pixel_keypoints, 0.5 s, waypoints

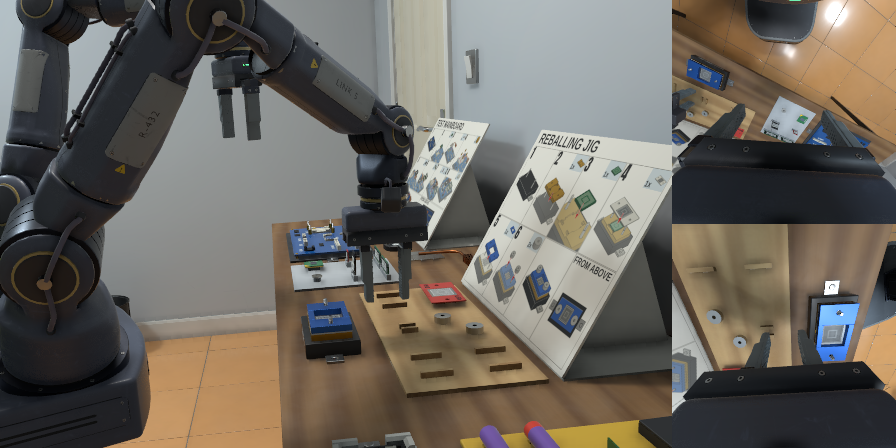R 71 94 936, 5 98 19, -99 7 -12, 39. L -161 -155 1123, 6 98 19, -48 -14 87, 110. Camera 349, -6 -98 -19

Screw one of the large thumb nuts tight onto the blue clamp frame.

R633487493655610494615617491 L398252500391360500419363500
